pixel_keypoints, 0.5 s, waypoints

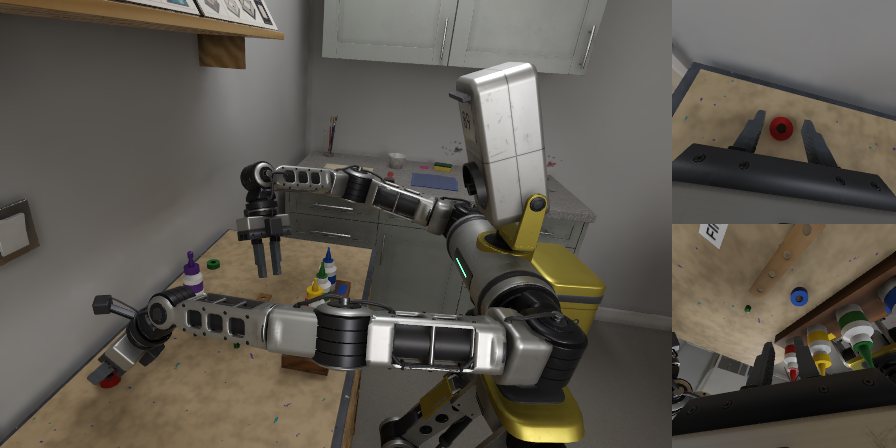R -146 103 858, 12 99 -1, 70 -8 71, 28. L -418 257 714, -73 58 36, 14 -39 91, 51. Base. Camera 1481, 6 -91 -40

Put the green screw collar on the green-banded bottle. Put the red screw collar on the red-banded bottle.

R414486577395560596419552622 L308661500 B500500500
